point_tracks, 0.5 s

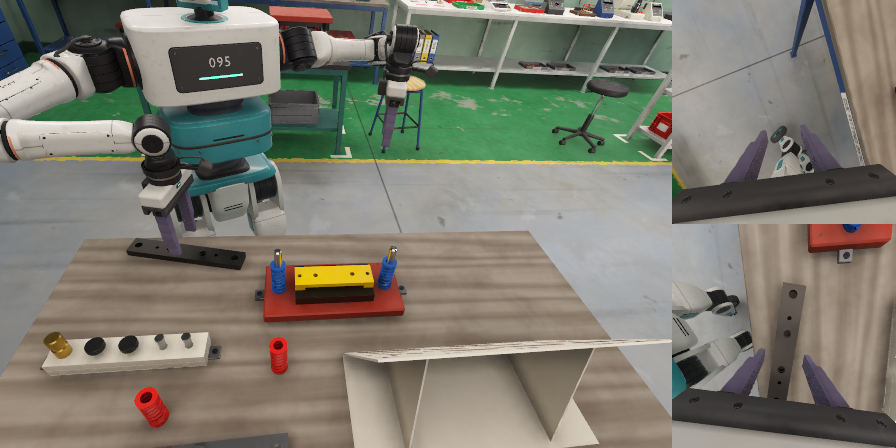R -355 32 811, -7 75 66, -11 65 -75, 70. L 147 -256 1022, -8 75 65, -10 65 -76, 60. Base. Camera 643, 7 -75 -66
0: (169.6, 195.1, 0.732)
1: (190.0, 224.2, 0.844)
2: (173.1, 250.4, 0.777)
10: (392.9, 94.5, 0.943)
11: (385.4, 141.8, 0.991)
12: (385.2, 129.2, 1.052)
base: (0.000, 0.000, 0.000)

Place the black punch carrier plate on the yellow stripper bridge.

0: (170.6, 199.0, 0.739)
1: (190.7, 227.3, 0.851)
2: (173.9, 253.6, 0.784)
10: (392.9, 94.6, 0.943)
11: (385.4, 141.8, 0.991)
12: (385.3, 129.3, 1.052)
